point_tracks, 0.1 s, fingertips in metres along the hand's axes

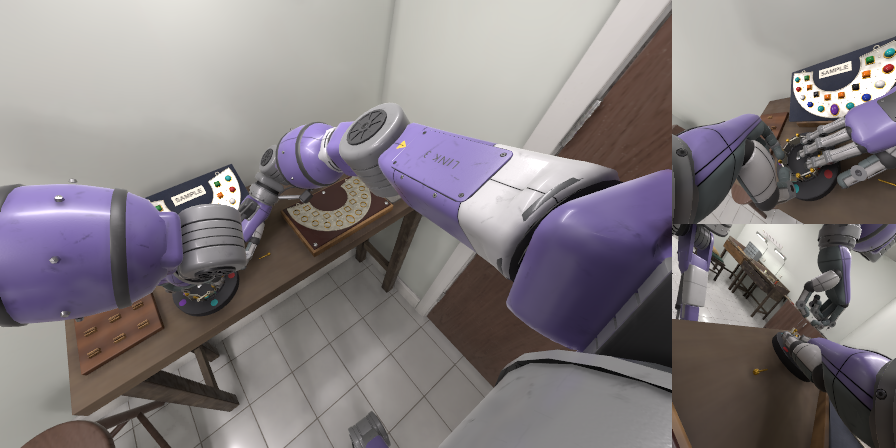R -211 71 606, -28 73 62, -46 47 -75, 30, tips 55 104 74, 27 144 96, 4 153 102, -17 145 97. L -242 105 470, -2 59 81, 98 17 -11, 6, tips 17 -32 106, 18 -62 108, 6 -43 74, -10 -40 66. Base. Head -34 52. Camera 509, 0 -62 -79
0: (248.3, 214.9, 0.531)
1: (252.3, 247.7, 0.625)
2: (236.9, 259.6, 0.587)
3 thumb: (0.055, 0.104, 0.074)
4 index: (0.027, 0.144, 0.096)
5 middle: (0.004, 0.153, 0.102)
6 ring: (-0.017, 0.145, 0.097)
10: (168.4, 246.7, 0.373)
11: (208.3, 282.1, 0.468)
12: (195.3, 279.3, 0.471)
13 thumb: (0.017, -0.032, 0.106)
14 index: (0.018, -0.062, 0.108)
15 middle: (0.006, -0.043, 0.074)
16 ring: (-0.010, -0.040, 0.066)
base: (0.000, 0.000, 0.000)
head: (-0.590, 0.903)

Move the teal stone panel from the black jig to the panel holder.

0: (251.2, 217.2, 0.536)
1: (253.0, 250.1, 0.626)
2: (242.9, 258.7, 0.600)
4 index: (0.034, 0.129, 0.109)
6 ring: (-0.018, 0.145, 0.097)
10: (154.6, 255.9, 0.354)
11: (199.0, 288.2, 0.453)
12: (189.2, 280.5, 0.460)
13 thumb: (0.018, -0.032, 0.106)
14 index: (0.018, -0.063, 0.108)
